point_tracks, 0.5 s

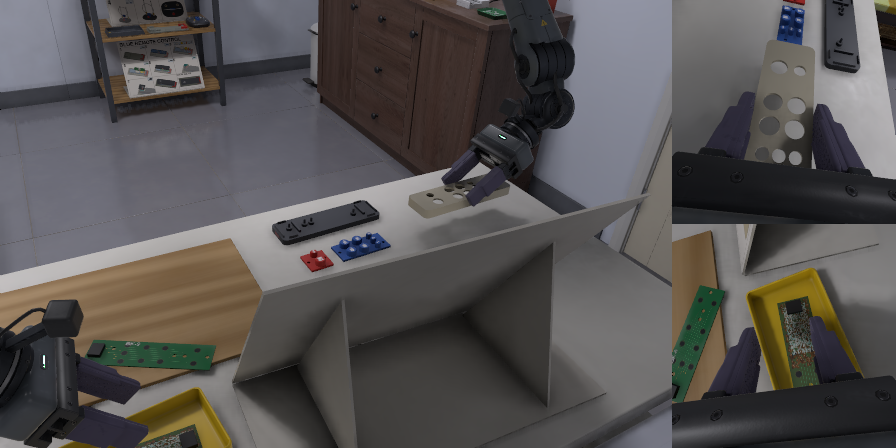R -214 191 584, 60 47 65, 39 53 -75, 49. L 219 -63 1001, -73 68 -4, -49 -49 72, 55. Base. Camera 1316, 3 -83 -55
0: (11.7, 375.3, 0.507)
1: (121.5, 385.8, 0.610)
2: (129.2, 438.7, 0.558)
10: (510.3, 140.8, 1.006)
11: (447.1, 177.7, 1.028)
12: (475.1, 197.0, 0.974)
base: (0.000, 0.000, 0.000)

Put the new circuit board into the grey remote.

0: (43.6, 304.7, 0.555)
1: (120.9, 343.2, 0.661)
2: (117.2, 398.9, 0.600)
10: (510.4, 140.5, 1.005)
11: (448.9, 178.8, 1.025)
12: (473.2, 195.6, 0.978)
